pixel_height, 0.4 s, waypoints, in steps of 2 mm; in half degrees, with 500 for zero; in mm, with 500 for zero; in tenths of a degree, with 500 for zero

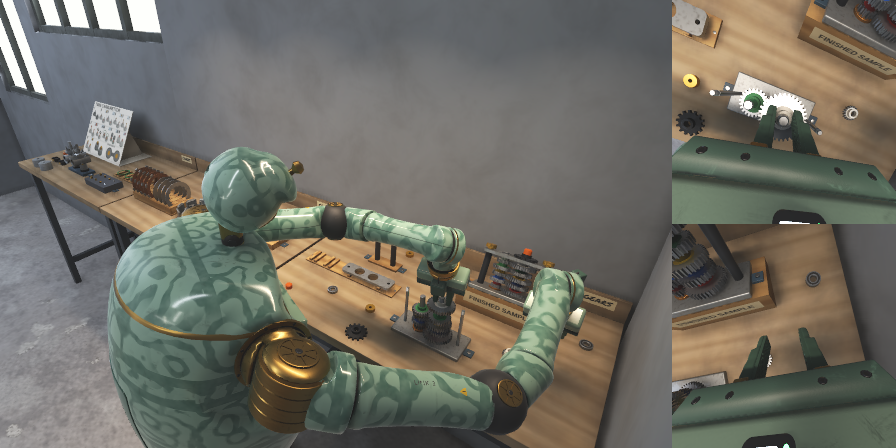R 485 690 713, 32 86 39, 78 0 -62, 41. L 251 664 794, 16 94 30, 88 0 -48, 22. Base. Camera 1648, -1 49 87, 100 2 0

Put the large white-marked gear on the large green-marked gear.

R549327479500499501500 L441304482500500500515 B500500500
